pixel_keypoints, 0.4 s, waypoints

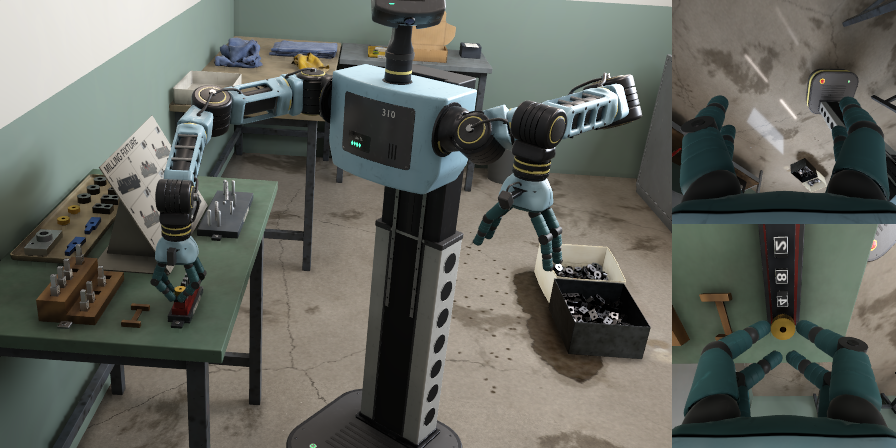R -332 145 1557, -6 91 41, 100 8 -2, 25, tips 19 -21 130, 19 20 130, -19 10 127, -19 -10 127. L 314 40 1279, -5 91 42, -76 -31 57, 112, tips 19 66 131, 19 -66 131, -19 -66 131, -19 66 131. Base. Camera 867, 5 -91 -41

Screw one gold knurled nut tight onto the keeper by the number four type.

R347525502343603497354598507t500505500i500492499m500501502r500499502 L690437500 B500500500
